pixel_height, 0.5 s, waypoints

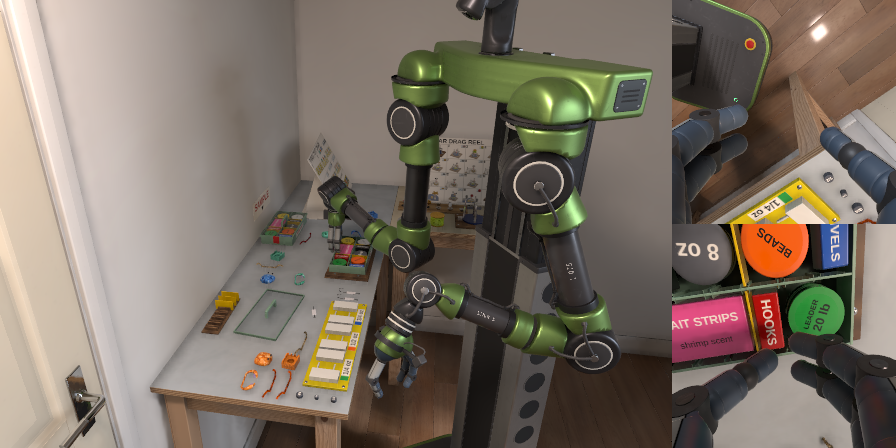R -5 819 1564, -2 100 -9, -23 -10 -97, 8, tips 0 -13 145, 12 12 146, -12 12 146. L 116 795 863, 0 100 0, -83 0 -56, 52, tips 0 35 145, 12 -34 147, -12 -34 147. Base. Camera 893, 0 42 91, 100 1 0

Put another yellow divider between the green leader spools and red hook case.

R287262085505497498499t500500500i500499500m500500500 L391384097500500500501t500500500i500500500m500500500 B500500500
